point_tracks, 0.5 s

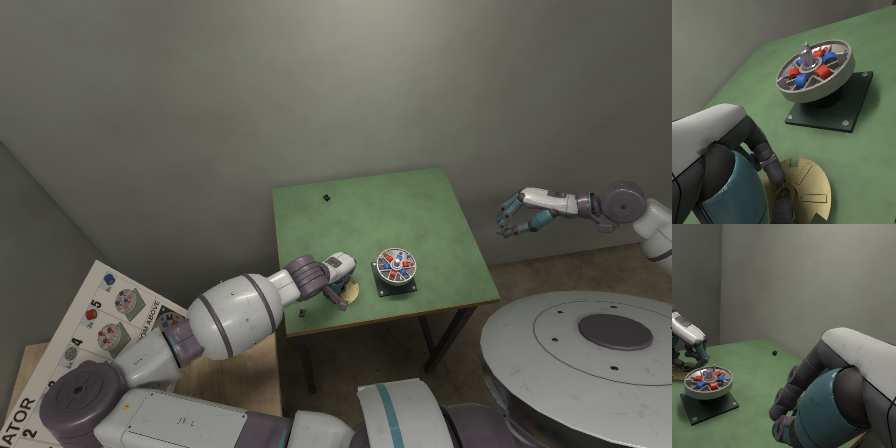R 434 15 1026, -48 62 62, -70 -70 16, 0, tips 20 51 152, 31 65 155, 5 64 154. L 13 174 1120, 2 58 82, -51 71 -49, 9, tips 24 -36 133, 26 -76 135, 9 -56 81. Base. Camera 1029, 0 -58 -81
0: (542.7, 197.8, 0.952)
1: (508.0, 231.6, 1.024)
2: (502.0, 226.1, 1.027)
3: (0.020, 0.051, 0.152)
4: (0.031, 0.065, 0.155)
5: (0.005, 0.064, 0.154)
10: (339.2, 264.3, 1.022)
11: (337.0, 289.7, 1.113)
12: (342.3, 281.5, 1.127)
13: (0.024, -0.036, 0.133)
14: (0.026, -0.076, 0.135)
15: (0.009, -0.056, 0.081)
base: (0.000, 0.000, 0.000)

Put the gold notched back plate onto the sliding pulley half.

0: (542.7, 197.9, 0.952)
1: (508.0, 231.6, 1.024)
2: (502.0, 226.1, 1.027)
3: (0.021, 0.054, 0.152)
4: (0.030, 0.063, 0.154)
5: (0.006, 0.063, 0.154)
10: (339.0, 252.2, 0.982)
11: (341.0, 278.0, 1.075)
12: (344.7, 272.1, 1.084)
13: (0.024, -0.039, 0.132)
14: (0.026, -0.072, 0.134)
15: (0.009, -0.056, 0.080)
